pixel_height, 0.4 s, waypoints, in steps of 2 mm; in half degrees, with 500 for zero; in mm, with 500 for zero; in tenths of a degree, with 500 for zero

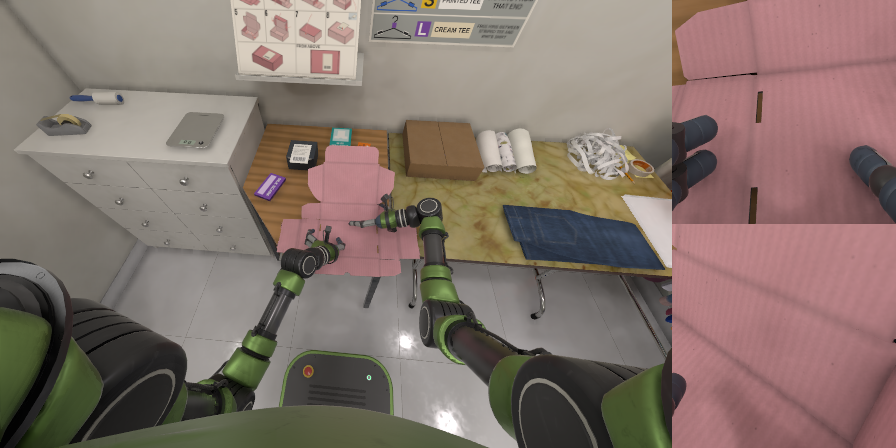R 114 764 537, -55 63 55, 78 16 60, 122, tips 0 -69 145, 12 68 147, -12 71 147. L -38 775 450, -4 61 79, 97 21 -12, 80, tips 0 49 146, 12 -48 147, -12 -49 147. Base. Camera 1543, 0 84 55, 100 0 0

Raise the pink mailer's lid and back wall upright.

R366222385528481483498t500500500i500500500m500498500 L324238379498500504515t500515498i500500500m500499500 B500500500
